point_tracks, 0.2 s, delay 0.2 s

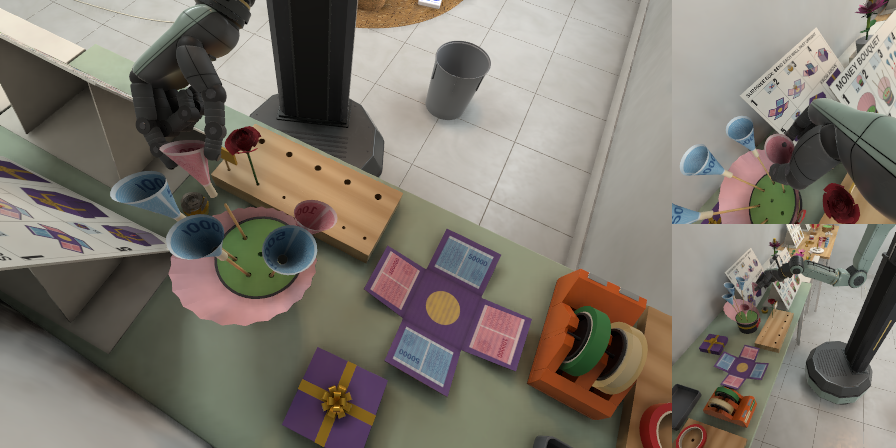R -180 -90 464, 17 98 14, -98 14 16, 21, tips 20 29 149, 20 83 150, 8 54 76, -13 52 68. Camera 1369, 4 -46 -89
0: (166.3, 47.7, 0.446)
1: (204.1, 146.7, 0.460)
2: (173.6, 152.4, 0.467)
3: (0.020, 0.029, 0.149)
4: (0.020, 0.083, 0.150)
5: (0.008, 0.054, 0.076)
6: (-0.013, 0.052, 0.068)

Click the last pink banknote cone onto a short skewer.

0: (179.3, 58.5, 0.451)
1: (210.5, 157.2, 0.466)
2: (191.3, 160.7, 0.471)
3: (0.020, 0.036, 0.147)
4: (0.021, 0.076, 0.148)
6: (-0.013, 0.051, 0.068)
